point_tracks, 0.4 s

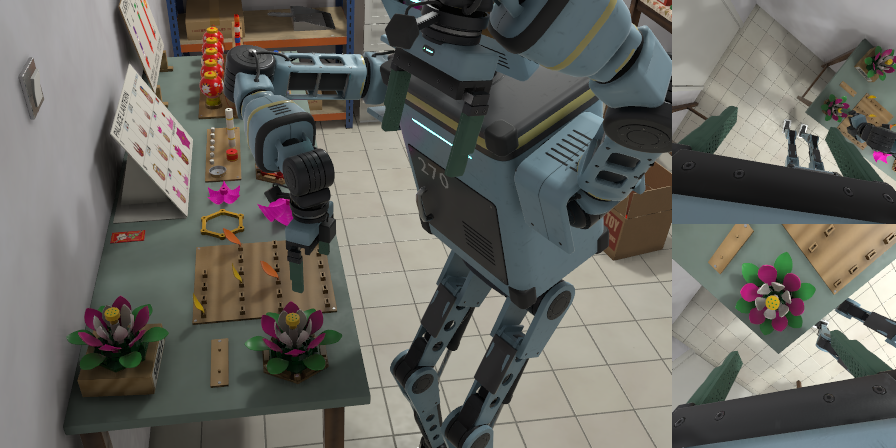R -46 80 1334, 0 81 59, 38 -54 75, 110. L 98 -93 803, -18 86 49, -52 -50 69, 110. Base. Camera 1084, 0 -81 -59
0: (308.8, 213.4, 1.263)
1: (295.8, 286.5, 1.285)
2: (324.2, 246.0, 1.382)
10: (448.2, 36.7, 0.745)
11: (388.3, 118.0, 0.848)
12: (458.2, 166.3, 0.758)
base: (0.000, 0.000, 0.000)

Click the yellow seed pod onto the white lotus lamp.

done
